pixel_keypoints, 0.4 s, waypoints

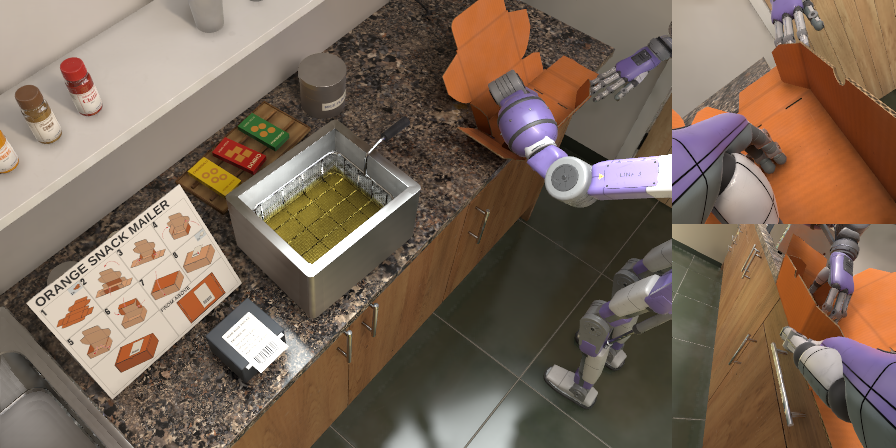R 767 -347 1810, -11 58 81, -94 21 -28, 28, tips 55 104 74, 27 140 101, 5 153 102, -16 144 99. L 478 -266 1745, 1 54 84, -65 64 -40, 82, tips 15 2 124, 21 -95 125, 4 -94 126, -13 -96 121. Base. Camera 2234, -1 -55 -83

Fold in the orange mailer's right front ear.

R776238499768284501753295499i500504495m500500500r499501499 L690304508670368507689337506t497493501i500501500m498491501r500500500 B501500500
